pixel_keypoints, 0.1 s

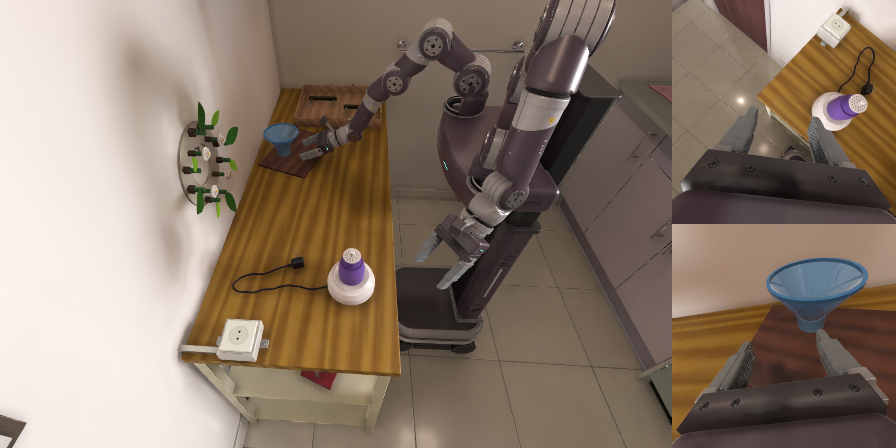R -131 -311 1386, -91 24 33, 4 -76 65, 86. L 214 102 736, -50 75 43, -46 -65 60, 70. Base. Camera 897, -1 -66 -75

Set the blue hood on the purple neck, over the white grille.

R490372523462395526467372525 L631507500
